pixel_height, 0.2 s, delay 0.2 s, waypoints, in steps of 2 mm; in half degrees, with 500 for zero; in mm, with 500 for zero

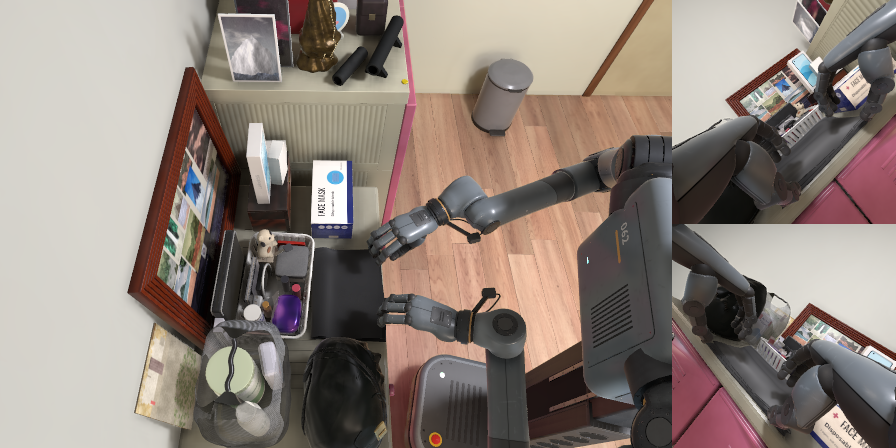R 131 910 458, -52 81 -26, -73 -58 -36, 38, tips 17 19 124, 26 74 125, 6 74 124, -15 75 121. L 141 906 318, -55 82 14, 79 57 -23, 39, tips 17 -19 124, 26 -74 125, 6 -75 125, -15 -75 121. Camera 2058, 1 86 51, 100 -2 0

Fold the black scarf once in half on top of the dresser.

R385256572501500499501t500500500i500500500m500500500r499501500 L393316570500500500483t501492498i499506499m500504499r500501500
